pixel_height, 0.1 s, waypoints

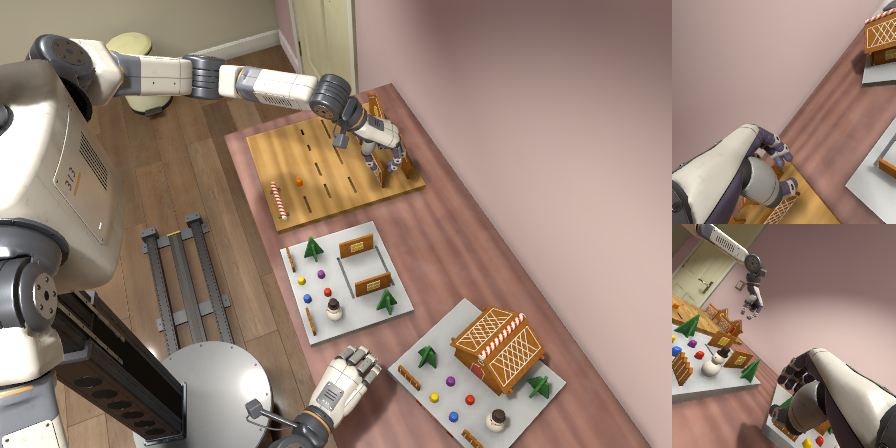R -33 959 360, 38 74 56, 43 -67 60, 30, tips 15 24 124, 21 69 126, 4 69 125, -12 70 122, -27 72 109. L 43 899 812, 0 100 0, -100 0 0, 22, tips 15 -28 124, 23 -66 126, 6 -65 125, -10 -40 66, -21 -39 59. Base. Camera 1070, -6 81 59, 100 7 0

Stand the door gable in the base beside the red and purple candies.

R354365111500500500501t500500500i500499500r500501500l500500500 L393139172501479500499t500500500i500500500m500500500r500500499l500500500 B500500500
